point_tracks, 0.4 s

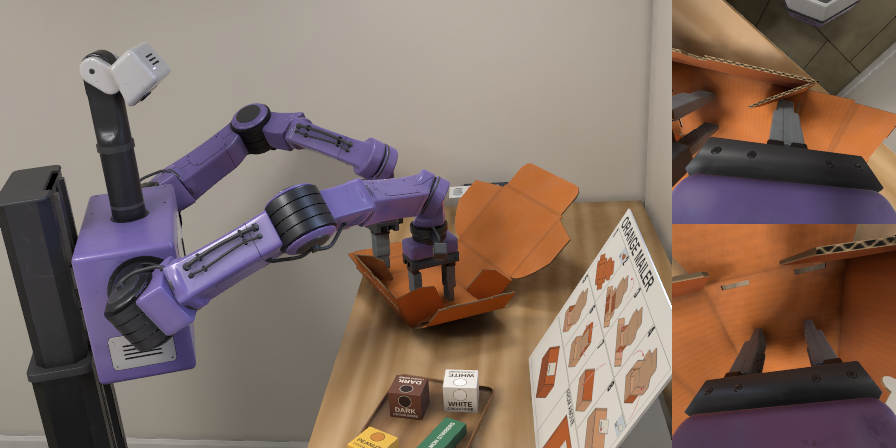R 186 139 1607, 10 93 36, -95 20 -25, 55. L 93 78 1704, 7 97 22, -29 -19 94, 0. Base. Camera 742, -10 -93 -36
0: (428.5, 237.9, 1.564)
1: (450.0, 291.4, 1.617)
2: (414.0, 299.9, 1.598)
10: (377.3, 203.8, 1.678)
11: (379.4, 260.5, 1.714)
12: (382.8, 262.8, 1.695)
base: (0.000, 0.000, 0.000)

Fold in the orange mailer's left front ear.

0: (429.1, 244.6, 1.569)
1: (450.2, 298.0, 1.622)
2: (414.0, 306.3, 1.603)
10: (383.4, 206.4, 1.658)
11: (384.4, 263.5, 1.695)
12: (388.0, 266.0, 1.676)
